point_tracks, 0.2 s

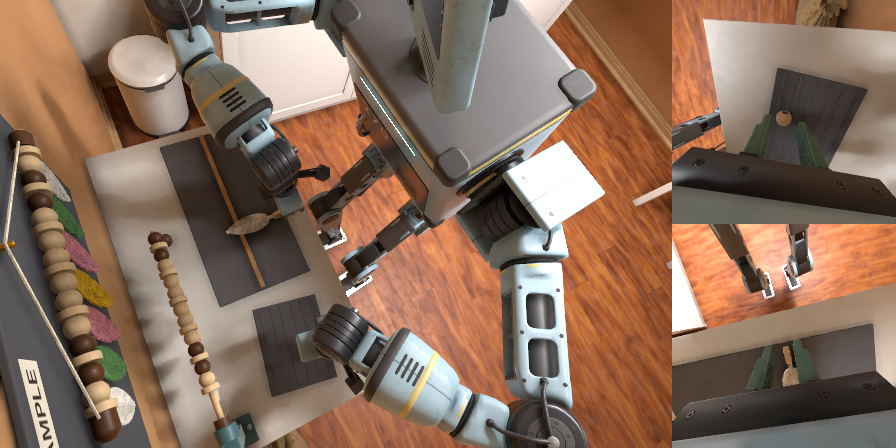R -109 -44 935, -1 30 95, 42 87 -27, 26. L -30 245 845, -17 36 92, -95 20 -26, 36. Base. Camera 919, 19 -36 -92
0: (279.9, 182.3, 0.820)
1: (282.0, 194.6, 0.941)
2: (290.1, 212.2, 0.928)
10: (329.6, 338.4, 0.735)
11: (306.7, 348.3, 0.838)
12: (333.0, 340.8, 0.852)
base: (0.000, 0.000, 0.000)

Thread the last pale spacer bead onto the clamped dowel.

0: (279.8, 183.0, 0.823)
1: (281.9, 195.2, 0.943)
2: (290.0, 212.7, 0.931)
10: (329.1, 338.4, 0.736)
11: (306.2, 348.3, 0.839)
12: (332.5, 340.9, 0.854)
